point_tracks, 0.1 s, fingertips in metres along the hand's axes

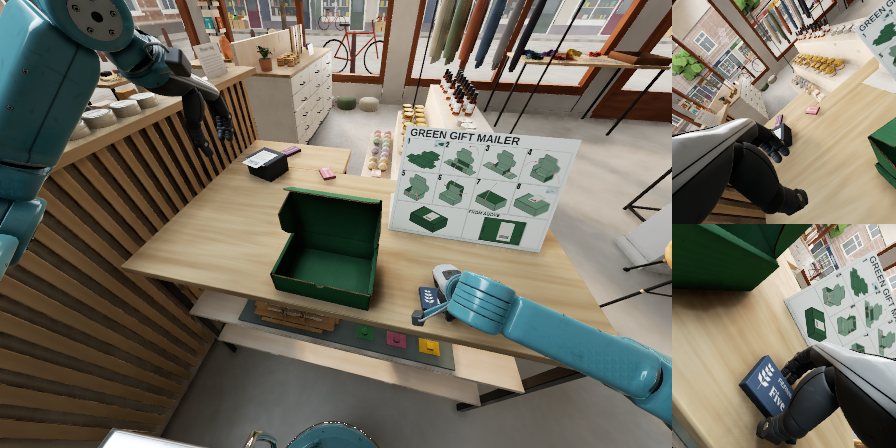R 252 175 522, 27 70 66, 10 -70 71, 64, tips 15 6 125, 21 87 125, 4 85 126. L -232 -160 436, 0 71 70, -14 70 -70, 52, tips 15 -13 124, 21 -80 125, 4 -80 125. Base. Head 8 45. Camera 1328, 0 -71 -71
0: (445.9, 268.7, 0.443)
1: (447.9, 316.0, 0.492)
2: (439.2, 281.9, 0.551)
3 thumb: (0.015, 0.006, 0.125)
4 index: (0.021, 0.087, 0.125)
5 middle: (0.004, 0.085, 0.126)
10: (187.3, 66.6, 0.352)
11: (206.0, 149.3, 0.411)
12: (225.0, 133.1, 0.461)
13 thumb: (0.015, -0.013, 0.124)
14 index: (0.021, -0.080, 0.125)
15 middle: (0.004, -0.080, 0.125)
base: (0.000, 0.000, 0.000)
head: (0.139, 0.784)

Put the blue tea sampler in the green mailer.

0: (445.8, 268.9, 0.443)
1: (447.4, 314.6, 0.495)
2: (439.4, 283.6, 0.549)
3 thumb: (0.015, 0.009, 0.125)
4 index: (0.021, 0.081, 0.126)
5 middle: (0.004, 0.080, 0.126)
10: (187.4, 66.6, 0.352)
11: (206.0, 149.3, 0.411)
12: (225.1, 133.0, 0.462)
13 thumb: (0.015, -0.013, 0.125)
